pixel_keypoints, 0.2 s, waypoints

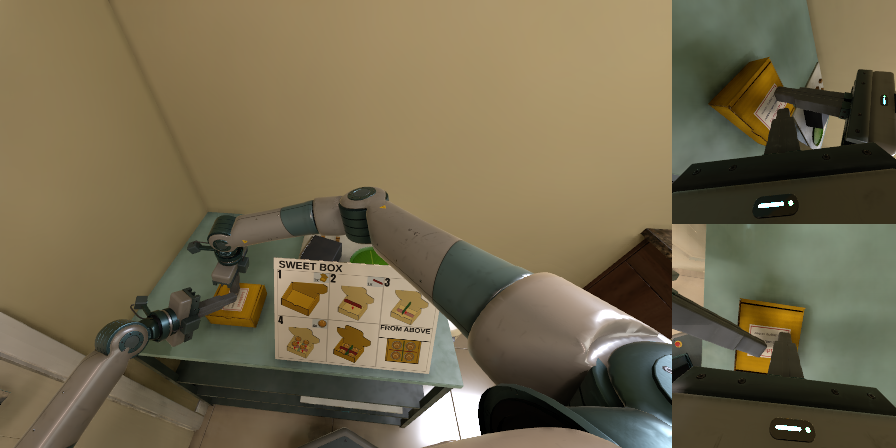R -316 202 779, -21 69 69, 9 -69 72, 0. L -309 218 732, 48 -7 87, 31 -92 -24, 0. Base. Camera 755, 0 -72 -69

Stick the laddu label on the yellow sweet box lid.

R395563503 L364632531402604527401613527 B500500500
